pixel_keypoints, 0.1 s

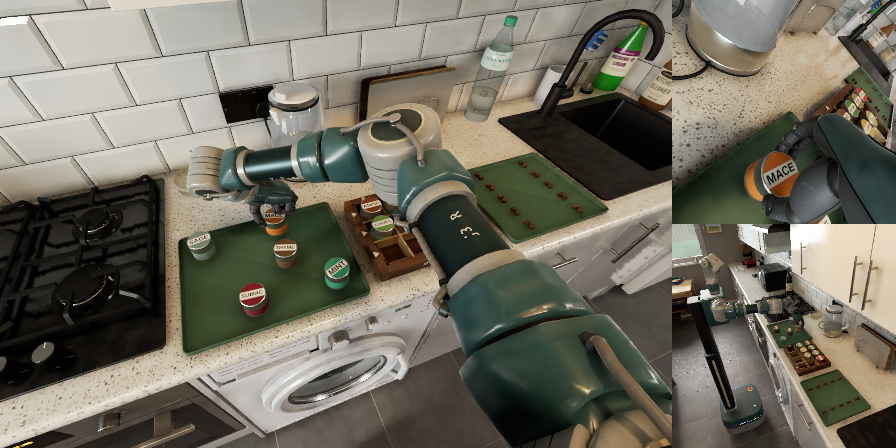R -142 -19 719, 0 66 75, 73 -51 44, 45, tips 15 15 124, 24 75 125, 6 75 125, -10 41 58, -21 40 53. Base. Head -20 49. Camera 1507, 0 -66 -75

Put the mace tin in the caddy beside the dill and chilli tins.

R429406459430479468448463460t501517497i499491499m500491498r499501499l500500500
